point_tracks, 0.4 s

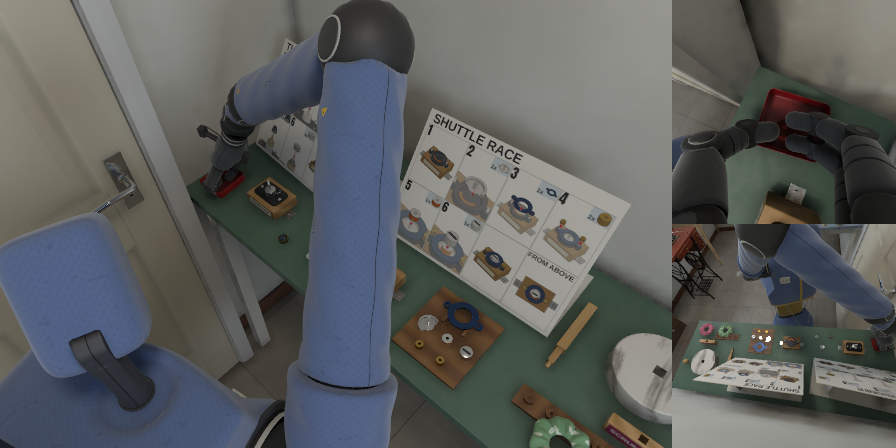R -297 -117 1311, -35 45 82, 42 -71 57, 6, tips 0 -17 159, 15 11 161, -15 13 161. Base. Camera 930, -6 -65 -76
0: (227.9, 151.3, 1.213)
1: (216.8, 181.1, 1.304)
2: (222.3, 174.4, 1.319)
3: (0.000, -0.017, 0.159)
4: (0.015, 0.011, 0.161)
5: (-0.015, 0.013, 0.161)
base: (0.000, 0.000, 0.000)

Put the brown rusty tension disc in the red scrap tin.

0: (227.7, 151.5, 1.213)
1: (216.3, 181.4, 1.303)
2: (222.4, 174.2, 1.320)
3: (0.000, -0.019, 0.158)
4: (0.015, 0.015, 0.160)
5: (-0.015, 0.016, 0.159)
